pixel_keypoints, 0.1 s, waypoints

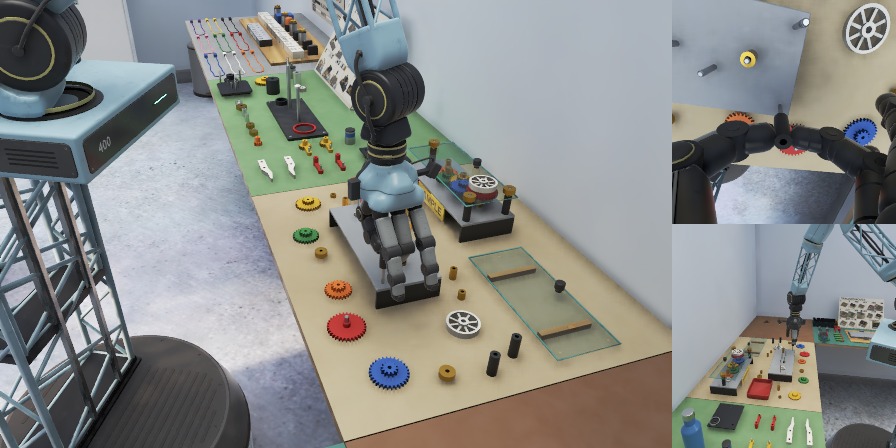R 83 52 944, 3 87 49, 42 43 -80, 10, tips 0 -19 157, 30 95 176, 0 15 159, -30 95 176. Base. Camera 666, 0 -84 -54

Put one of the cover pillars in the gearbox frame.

R549468512544556509550565518t500504498i500500500m500493497r500500500 B501500500
